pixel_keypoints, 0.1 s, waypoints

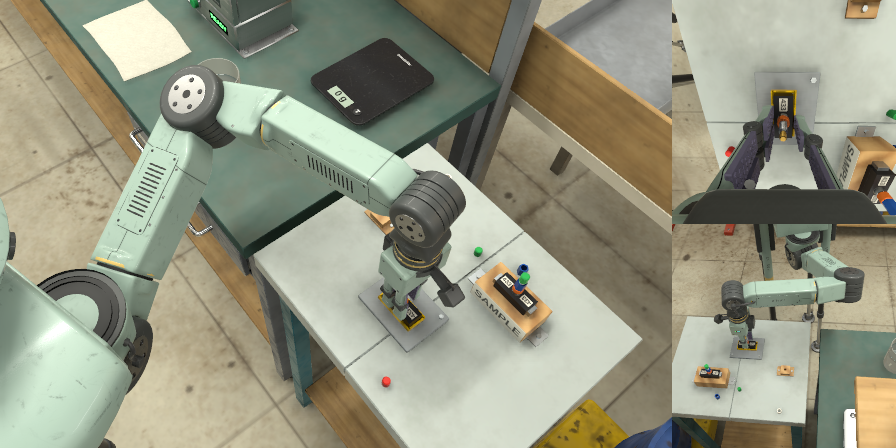R 105 111 912, -1 52 85, 79 -52 33, 26. Base. Camera 884, 1 -53 -85

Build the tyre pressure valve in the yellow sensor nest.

R578546491555616491580589492 B500500500
